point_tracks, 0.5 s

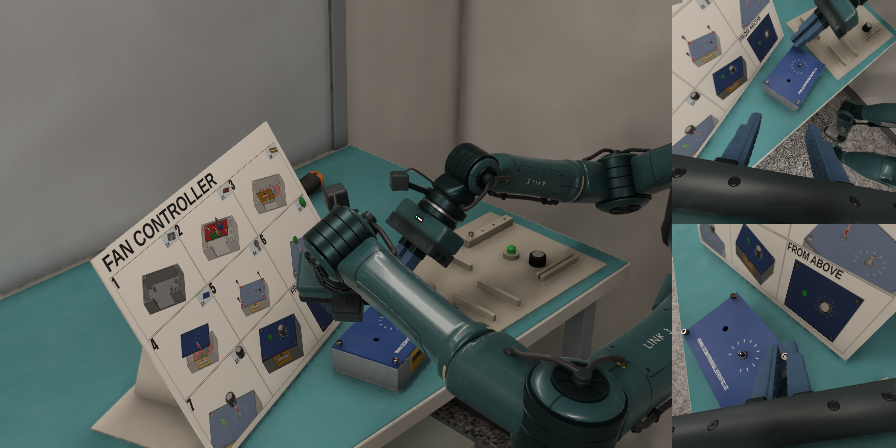R 69 88 1600, -60 80 4, -50 -41 76, 8. L 25 94 1322, 10 36 93, 99 4 -12, 50. Base. Camera 1783, -2 -87 -49
0: (433.8, 217.6, 1.595)
1: (388.2, 289.2, 1.589)
2: (377.9, 280.3, 1.610)
10: (347.1, 270.5, 1.211)
11: (385.6, 304.2, 1.318)
12: (326.4, 301.3, 1.326)
base: (0.000, 0.000, 0.000)

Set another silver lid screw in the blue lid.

0: (433.2, 220.9, 1.598)
1: (386.3, 291.1, 1.596)
2: (378.9, 284.7, 1.611)
10: (347.3, 270.5, 1.211)
11: (385.8, 304.2, 1.318)
12: (326.5, 301.2, 1.326)
